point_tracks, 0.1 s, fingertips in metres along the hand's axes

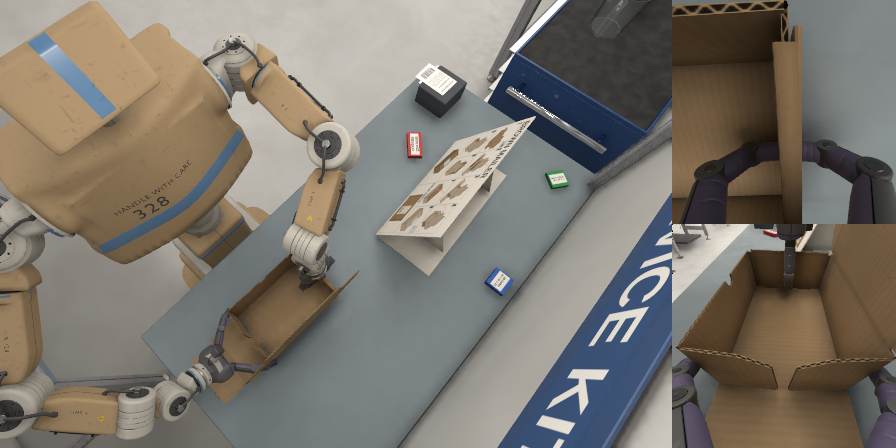R -217 290 968, 59 -37 72, 72 65 -25, 126, tips 0 -89 137, 0 90 136. L -54 153 1054, 1 36 93, 71 -66 25, 5, tips 0 15 127, 0 -7 128. Base. Camera 1049, -1 -36 -93
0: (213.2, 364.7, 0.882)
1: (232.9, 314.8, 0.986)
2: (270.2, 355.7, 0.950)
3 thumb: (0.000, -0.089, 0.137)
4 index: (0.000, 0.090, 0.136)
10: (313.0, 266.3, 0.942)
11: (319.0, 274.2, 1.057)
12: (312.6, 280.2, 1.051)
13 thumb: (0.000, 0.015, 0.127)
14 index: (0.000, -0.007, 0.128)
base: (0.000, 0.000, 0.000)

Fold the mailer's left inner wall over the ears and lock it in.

0: (213.6, 364.8, 0.882)
1: (233.3, 314.9, 0.986)
2: (270.6, 355.8, 0.950)
3 thumb: (0.000, -0.087, 0.138)
4 index: (0.000, 0.087, 0.138)
10: (314.1, 265.9, 0.953)
11: (319.3, 273.9, 1.068)
12: (314.2, 278.8, 1.063)
13 thumb: (0.000, 0.017, 0.129)
14 index: (0.000, -0.006, 0.130)
